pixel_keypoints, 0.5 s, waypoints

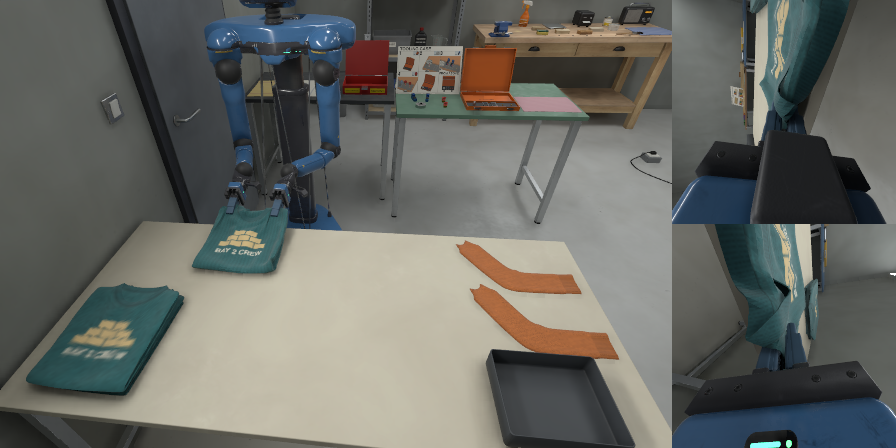R -418 -44 1467, -10 83 -55, -6 -56 -83, 11. L -238 -34 1447, -18 83 -53, 9 55 83, 11. Base. Camera 907, -3 -79 -62

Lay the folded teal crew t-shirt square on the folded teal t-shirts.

R384401373377442369375438374 L434403370427446366425440371 B500500500
